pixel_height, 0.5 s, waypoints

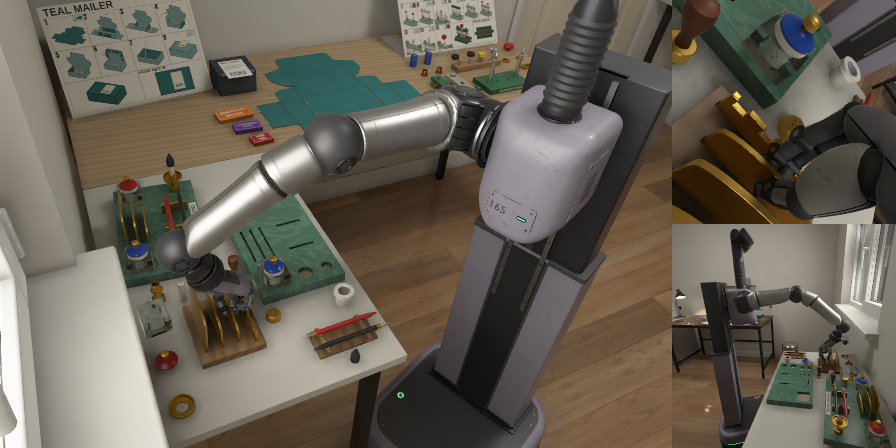R -150 806 680, -11 99 -6, 90 12 42, 1, tips 13 32 105, 20 45 106, 5 46 105, -8 34 56. Base. Camera 854, 4 65 76, 100 -6 0

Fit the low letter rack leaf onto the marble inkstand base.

R229301069500500500499t507545469i495478487m497478485r500500497 B500500500
